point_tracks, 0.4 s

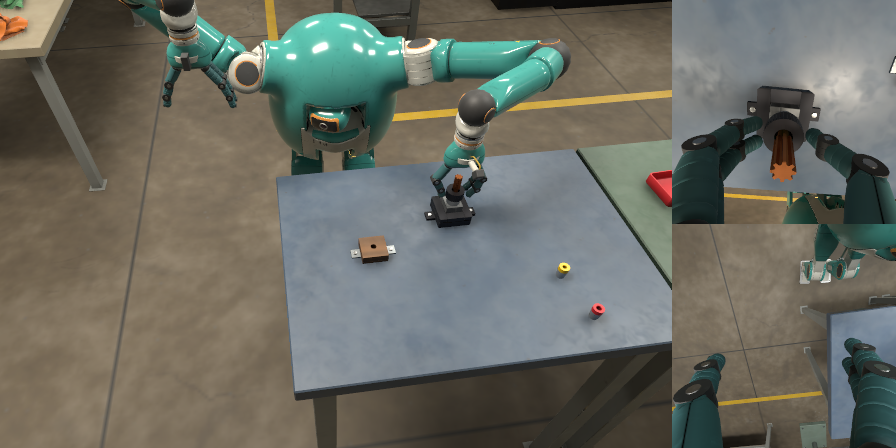R -309 -282 1129, 0 66 75, 100 -4 3, 126, tips 0 -75 146, 12 74 147, -12 74 147. L 281 -80 1171, 0 65 76, -98 14 -12, 47, tips 0 33 145, 12 -31 146, -12 -31 146. Base. Camera 912, 0 -66 -75
0: (187.2, 50.3, 1.039)
1: (166.6, 100.1, 1.126)
2: (231.4, 97.9, 1.131)
3: (0.000, -0.075, 0.146)
4: (0.012, 0.074, 0.147)
5: (-0.012, 0.074, 0.147)
10: (464.3, 150.3, 1.080)
11: (440.6, 190.9, 1.167)
12: (467.7, 187.3, 1.175)
13: (0.000, 0.033, 0.145)
14: (0.012, -0.031, 0.146)
15: (-0.012, -0.031, 0.146)
base: (0.000, 0.000, 0.000)

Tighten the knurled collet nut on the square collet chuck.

0: (187.1, 50.2, 1.039)
1: (166.5, 100.0, 1.126)
2: (231.4, 97.9, 1.131)
10: (465.5, 150.5, 1.079)
11: (450.3, 198.4, 1.150)
12: (459.1, 180.4, 1.190)
13: (0.000, 0.032, 0.145)
15: (-0.012, -0.032, 0.146)
